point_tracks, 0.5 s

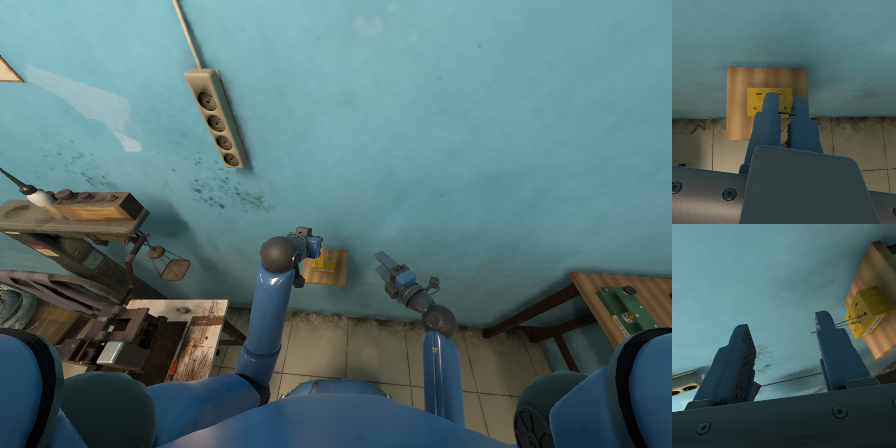R 137 119 697, -46 -49 74, 12 79 60, 50. L -67 49 684, 21 -6 98, 97 17 -20, 11. Base. Head 0 50. Camera 907, 0 -64 -77
0: (407.1, 289.3, 0.609)
1: (379.7, 253.6, 0.676)
2: (379.8, 269.3, 0.718)
10: (297.8, 245.3, 0.567)
11: (317.5, 240.1, 0.681)
12: (307.9, 238.3, 0.687)
base: (0.000, 0.000, 0.000)
head: (-0.001, 0.878)

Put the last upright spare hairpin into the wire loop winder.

0: (407.3, 289.3, 0.609)
1: (379.9, 253.5, 0.676)
2: (380.0, 269.3, 0.718)
10: (269.9, 274.0, 0.579)
11: (298.6, 269.4, 0.685)
12: (291.3, 268.5, 0.695)
